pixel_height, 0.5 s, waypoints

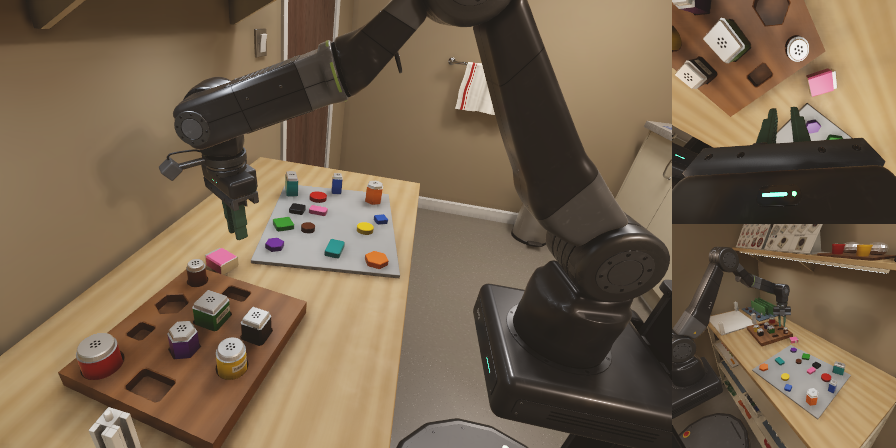R -154 361 586, 7 100 6, -65 0 76, 19. Camera 497, 4 50 87, 100 -8 0

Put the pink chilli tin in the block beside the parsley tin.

R228226119506565486545
